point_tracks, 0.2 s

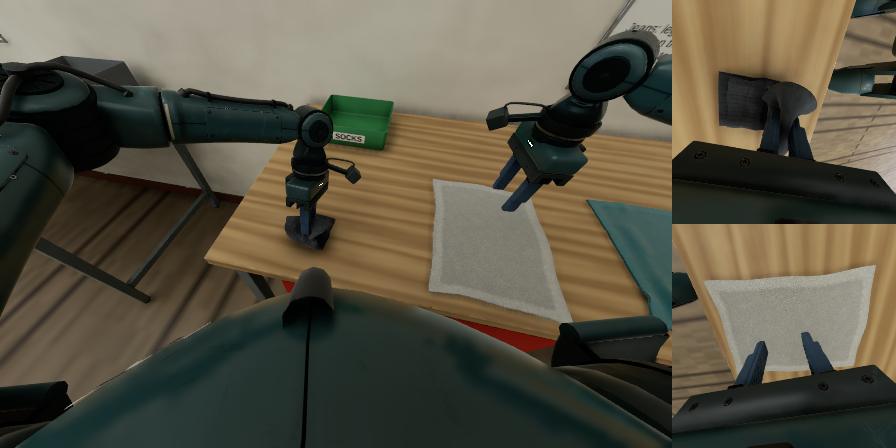R 325 -57 429, 0 61 79, 13 -79 60, 48. L -63 5 502, -10 82 56, -30 51 -81, 12. Base. Head -5 52. Camera 1275, 0 -61 -79
0: (553.0, 135.5, 0.334)
1: (510.9, 206.3, 0.408)
2: (499.3, 181.1, 0.449)
10: (308.5, 174.5, 0.435)
11: (303.9, 228.9, 0.489)
12: (309.6, 221.4, 0.515)
base: (0.000, 0.000, 0.000)
head: (-0.085, 0.909)

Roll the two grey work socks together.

0: (552.9, 135.4, 0.334)
1: (510.9, 206.3, 0.408)
2: (499.3, 181.1, 0.450)
10: (311.7, 171.7, 0.453)
11: (306.0, 226.1, 0.498)
12: (310.3, 221.0, 0.521)
